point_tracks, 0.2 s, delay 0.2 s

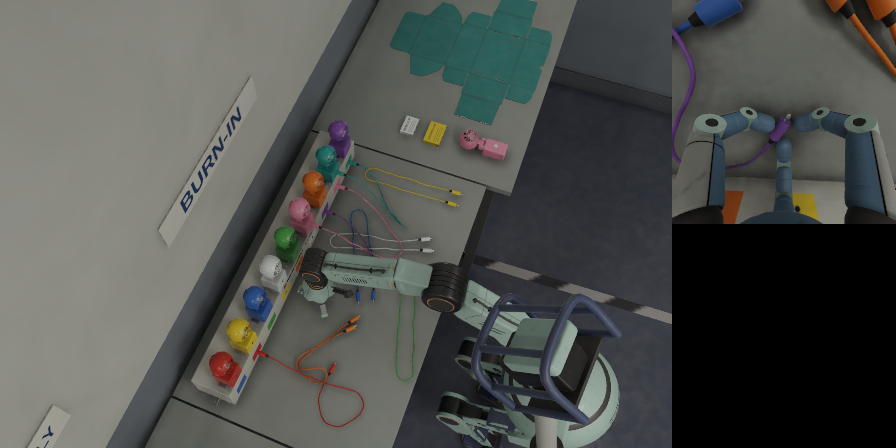R -45 229 2001, 4 48 88, -74 61 -29, 25, tips 0 -20 132, 18 10 132, -18 10 133. Base. Camera 1868, -4 -47 -88
0: (317.3, 283.9, 1.896)
1: (325.6, 295.1, 2.008)
2: (314.4, 304.7, 1.995)
3: (0.000, -0.020, 0.132)
4: (0.018, 0.010, 0.132)
5: (-0.018, 0.010, 0.133)
base: (0.000, 0.000, 0.000)

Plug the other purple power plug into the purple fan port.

0: (317.4, 284.2, 1.898)
1: (324.3, 296.5, 2.008)
2: (315.8, 303.9, 1.998)
3: (0.000, -0.015, 0.132)
4: (0.013, 0.007, 0.132)
5: (-0.012, 0.007, 0.132)
